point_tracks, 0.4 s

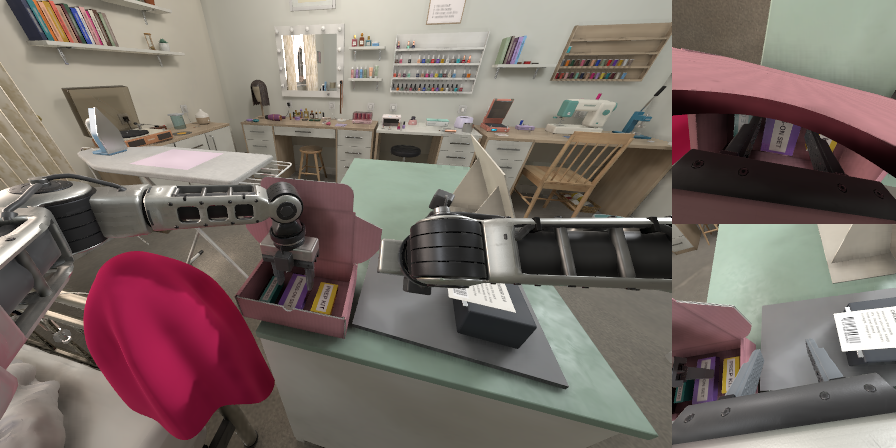R 130 77 416, 12 25 96, 98 10 -15, 60. L -95 134 523, 0 83 56, 97 12 -18, 61. Base. Head 16 34. Camera 453, 0 -83 -56
0: (421.1, 258.7, 0.301)
1: (383.3, 261.8, 0.422)
2: (427.4, 267.5, 0.411)
10: (288.4, 239.8, 0.456)
11: (310.9, 283.3, 0.516)
12: (278.2, 277.3, 0.531)
base: (0.000, 0.000, 0.000)
head: (0.278, 0.593)

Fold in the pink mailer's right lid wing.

0: (447.8, 249.6, 0.298)
1: (392.1, 256.1, 0.414)
2: (434.2, 255.6, 0.417)
10: (273.7, 209.4, 0.415)
11: (302.5, 259.2, 0.475)
12: (269.1, 252.6, 0.497)
head: (0.277, 0.593)
